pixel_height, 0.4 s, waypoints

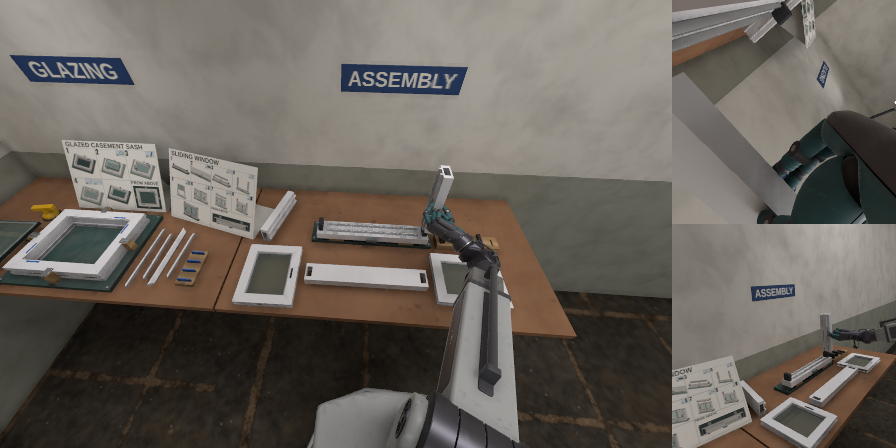R 341 632 643, 8 -21 97, -100 -1 7, 24, tips 15 23 122, 24 62 123, 6 63 122, -8 28 64, -17 31 56. Base. Head 5 48. Camera 873, 0 74 67, 100 0 0

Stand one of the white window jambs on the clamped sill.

R434208233507494503485t503525492i498489497m500488495r500500500l500500501 B500500500
